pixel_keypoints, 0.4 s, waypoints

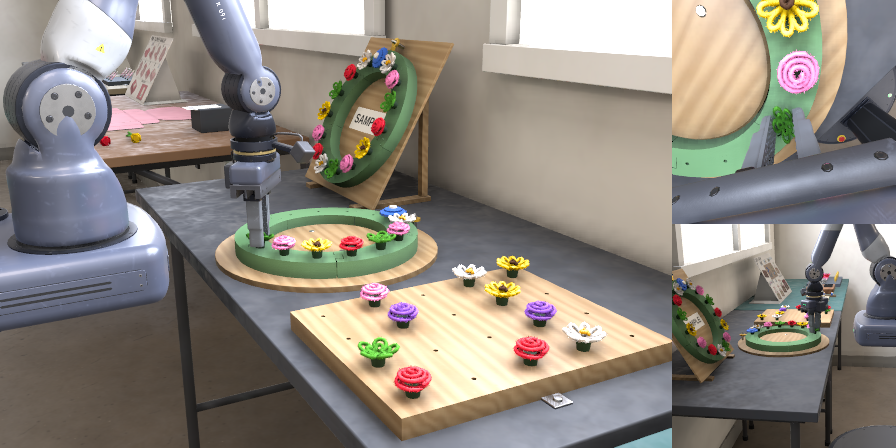R -117 18 1141, 3 96 28, -19 28 -94, 22. Base. Camera 396, -2 -96 -29

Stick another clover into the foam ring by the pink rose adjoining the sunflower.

R420402500431505514416527486 B500500500
